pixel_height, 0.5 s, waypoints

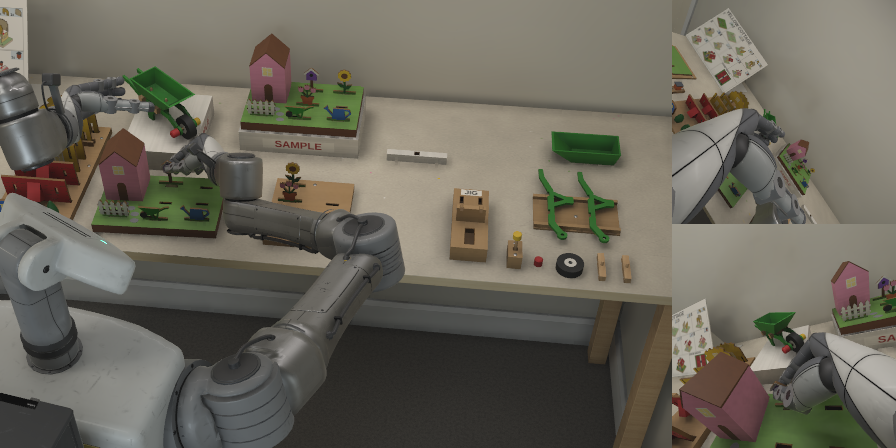R -332 1283 1517, -81 56 18, 19 -3 98, 0, tips 17 42 133, 18 55 135, 7 48 68, -11 46 60. L -342 983 1343, 83 21 51, 55 -30 -78, 104, tips 9 10 133, 25 -112 135, 6 -113 135, -11 -113 131. Base. Camera 1358, -1 69 72, 100 1 0

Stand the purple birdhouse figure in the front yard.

R171168066t505536480i508463477m500500500r500499501 L130094374500500500500
